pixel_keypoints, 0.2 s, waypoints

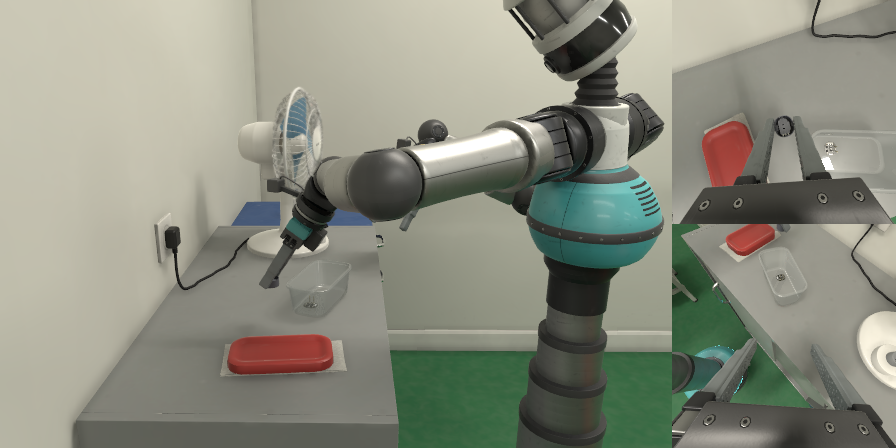R 118 -7 1285, -46 87 -18, -68 -21 70, 80. L -119 97 1047, -51 77 39, 28 -28 92, 27. Camera 498, -1 -95 -30

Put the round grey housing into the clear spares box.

R575425500 L485492540459559537451570544
